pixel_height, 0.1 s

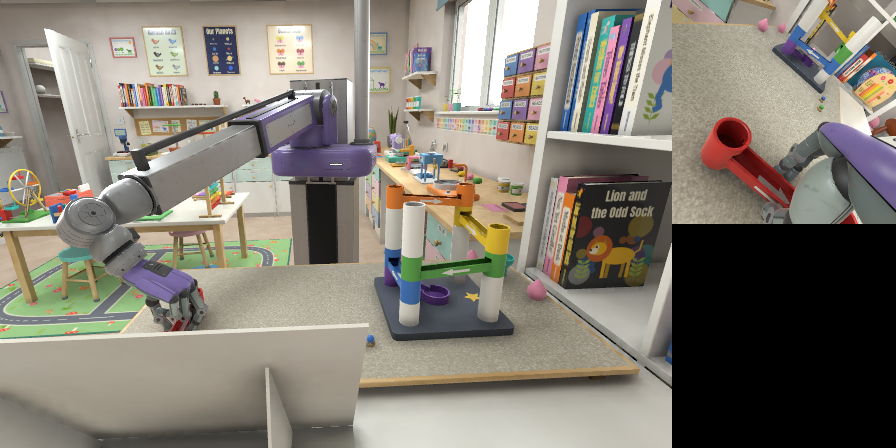R -289 357 544, 0 100 0, 100 0 5, 30, tips 15 24 122, 24 66 123, 7 71 123, -9 31 78, -18 32 70. Base. Camera 415, -1 30 95, 100 2 0

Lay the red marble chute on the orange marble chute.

R180323056500500500492t500504501i500496500m500495500r500500500l500500501 B500500500
